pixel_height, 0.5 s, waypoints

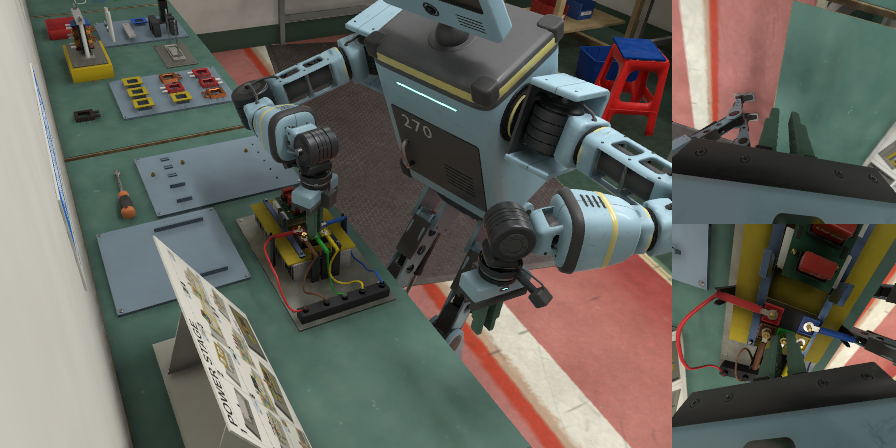R -19 815 1044, 0 100 0, 53 0 85, 9. L 285 767 721, -1 100 0, -91 -1 -41, 15. Base. Camera 911, 2 61 79, 100 -3 0

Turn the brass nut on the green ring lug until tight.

R313227097500373500515 L482323144501500500500 B500500500
